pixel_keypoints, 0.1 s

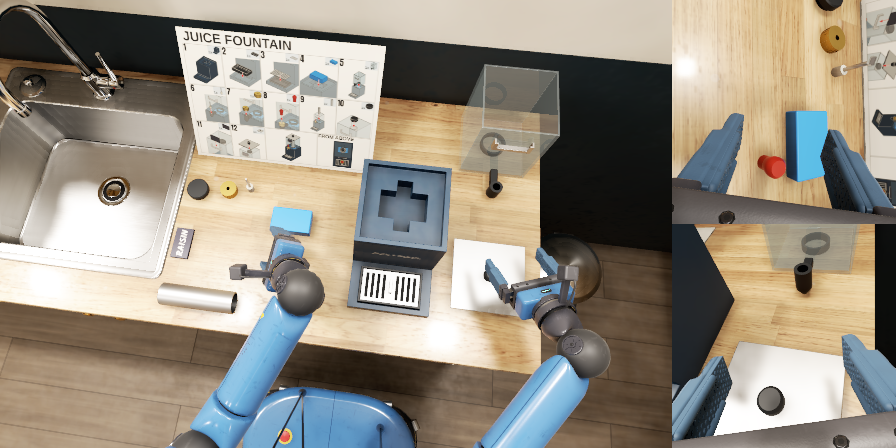R 354 75 896, -16 -58 80, 98 -21 4, 94. L -130 50 931, -33 -27 91, 29 -94 -17, 67. Base. Camera 992, -2 -32 -95

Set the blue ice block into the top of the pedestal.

R709621500 L440549505431497509436558512 B500500500
